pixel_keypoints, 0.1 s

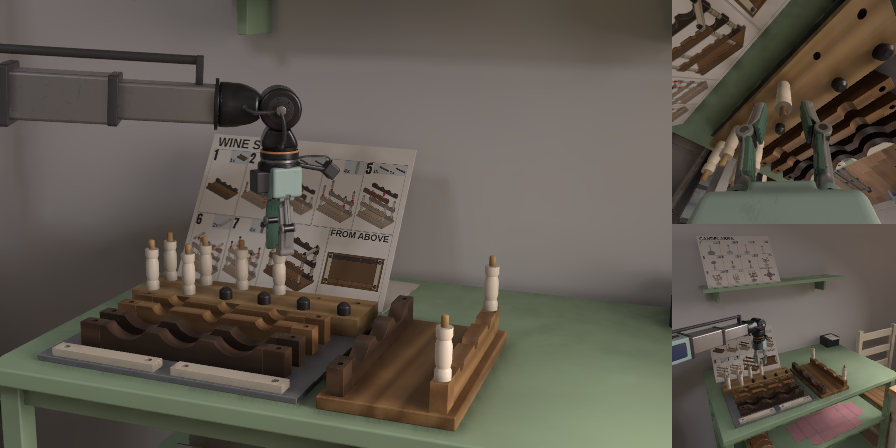R -95 32 1633, -1 97 23, 45 21 -87, 40. Camera 1336, 1 -97 -23

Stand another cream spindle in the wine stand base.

R443458506436555507450570504
